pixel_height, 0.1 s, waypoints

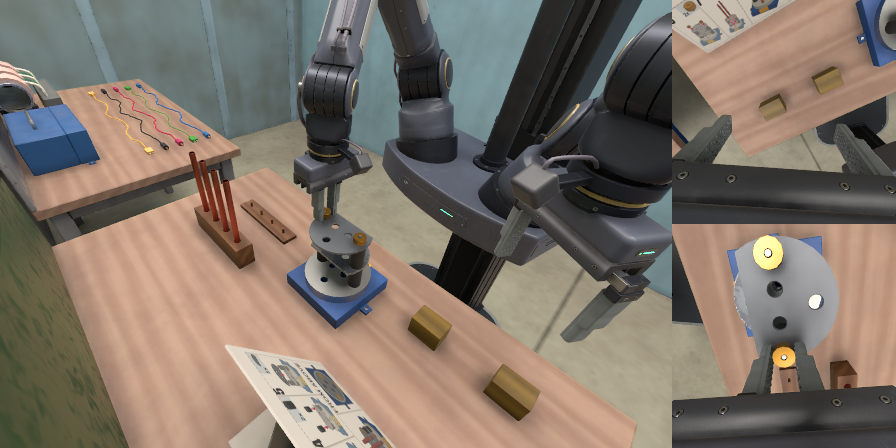R -2 371 484, 0 100 0, -76 0 -65, 22. L 244 271 232, -1 100 0, -19 0 98, 110. Base. Camera 552, 3 64 77, 100 -5 0

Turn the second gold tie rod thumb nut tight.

R324210181500555500478 L536283282 B500500500
